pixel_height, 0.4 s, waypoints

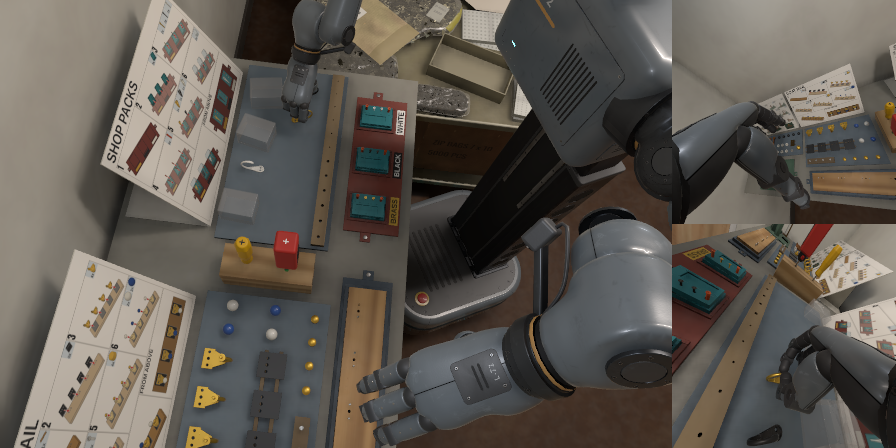R -18 1069 696, 1 100 0, -34 0 -94, 0, tips 17 38 106, 24 51 108, 6 44 68, -13 41 61. L 120 540 43, 0 100 0, 94 0 34, 96, tips 17 13 122, 29 -106 123, 6 -107 125, -18 -107 121. Base. Camera 1097, 5 93 36, 100 -6 0

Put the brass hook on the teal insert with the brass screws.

R311118049500500501500t501502500i500497498m500500499r500501499 L423376558 B500500500
